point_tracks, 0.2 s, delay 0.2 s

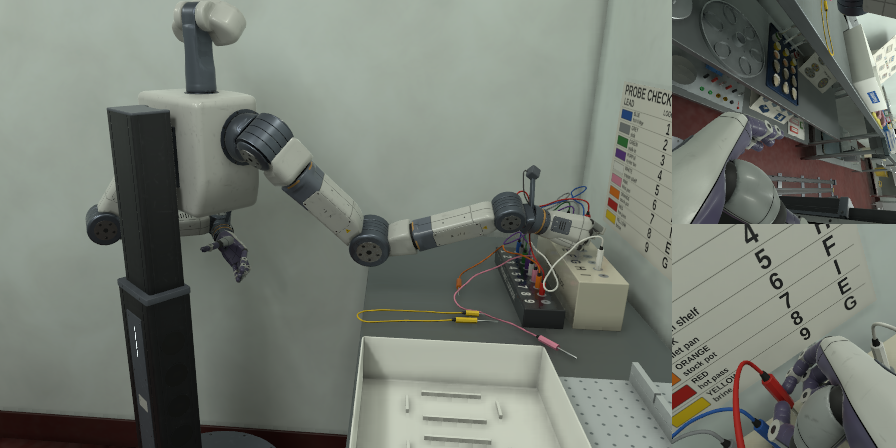R 589 15 1355, 66 18 72, 70 19 -69, 2, tips 17 34 106, 18 57 108, 7 45 63, -10 44 55, -22 42 51. L -302 97 1556, -24 33 -91, -87 -50 5, 96, tips 15 12 123, 21 -106 124, 4 -106 125, -13 -107 122, -28 -104 102. Base. Camera 591, 1 -95 -31
0: (567.6, 220.0, 1.268)
1: (582.1, 228.5, 1.362)
2: (591.5, 230.4, 1.347)
3: (0.017, 0.034, 0.106)
4: (0.018, 0.057, 0.108)
5: (0.007, 0.045, 0.063)
6: (-0.010, 0.044, 0.055)
7: (-0.022, 0.042, 0.051)
10: (240.0, 242.7, 1.665)
11: (204.1, 248.2, 1.558)
12: (241.1, 269.9, 1.553)
13: (0.015, 0.012, 0.123)
14: (0.021, -0.106, 0.124)
15: (0.004, -0.106, 0.125)
16: (-0.013, -0.107, 0.122)
17: (-0.028, -0.104, 0.102)
base: (0.000, 0.000, 0.000)

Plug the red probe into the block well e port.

0: (567.3, 222.2, 1.269)
1: (582.2, 230.7, 1.363)
2: (590.7, 232.4, 1.350)
3: (0.018, 0.043, 0.102)
4: (0.020, 0.047, 0.102)
5: (0.007, 0.045, 0.062)
6: (-0.010, 0.043, 0.056)
7: (-0.021, 0.042, 0.051)
